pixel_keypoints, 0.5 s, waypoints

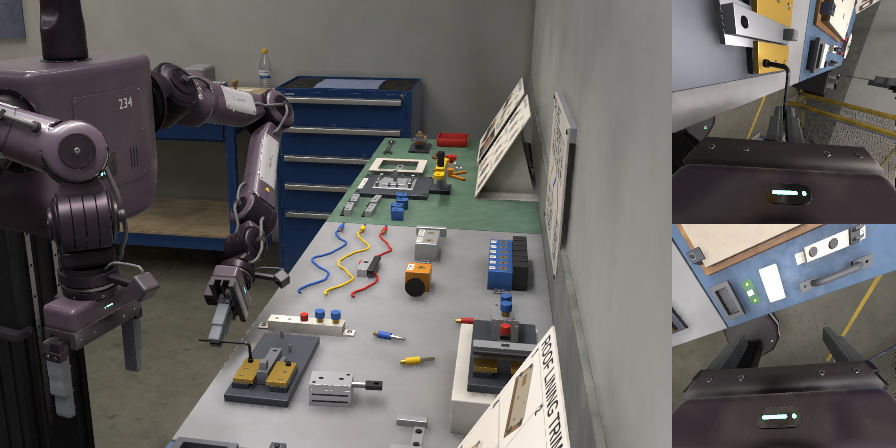R -287 193 972, 0 95 31, -43 28 -86, 110. L -210 200 1400, -18 75 -64, -12 -66 -74, 4. Base. Camera 694, -1 -95 -31

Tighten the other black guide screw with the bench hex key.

R256599500 L413586504384660511387669508 B500500500
